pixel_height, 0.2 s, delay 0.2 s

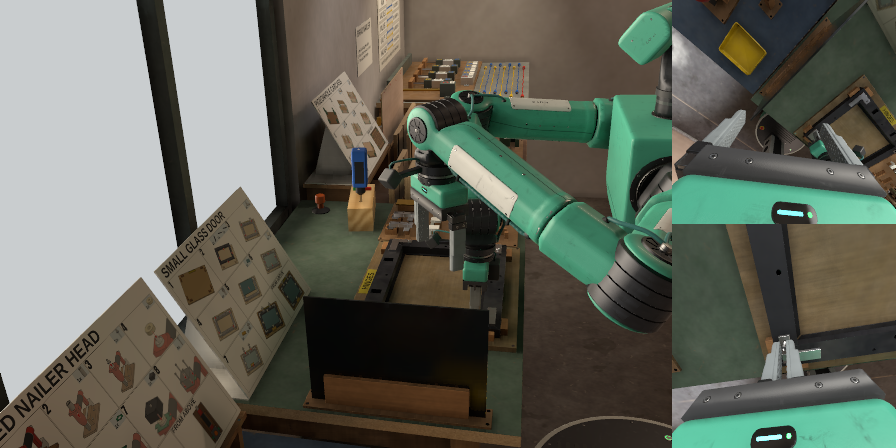R 242 766 1255, -1 100 1, 24 0 97, 8. L 138 513 1037, 1 100 0, -33 0 94, 110. Base. Camera 821, -2 41 91, 100 6 0

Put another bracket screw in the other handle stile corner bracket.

R474311047500500500492 L438247308 B500500500
